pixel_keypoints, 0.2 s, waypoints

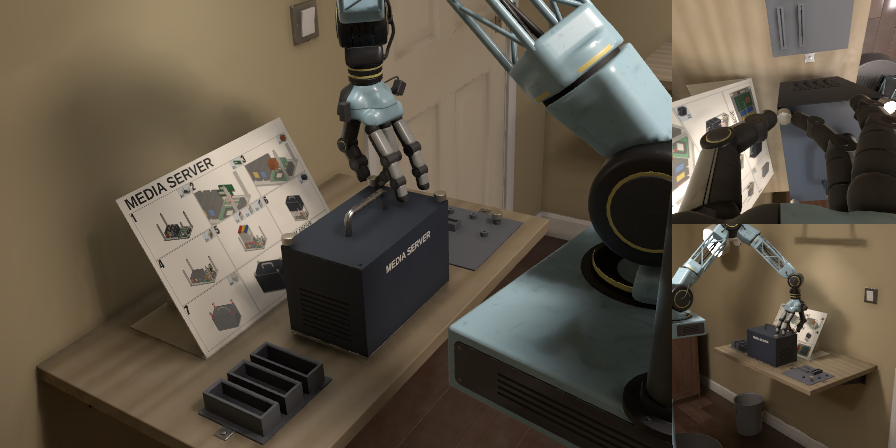R 66 -93 1462, 8 89 46, 71 27 -65, 17, tips 0 -21 175, 30 94 176, 0 19 178, -30 97 175. Base. Camera 796, -8 -88 -46

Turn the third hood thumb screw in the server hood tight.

R531328500525418500545424500t500499500i500500500m500500499r500501500
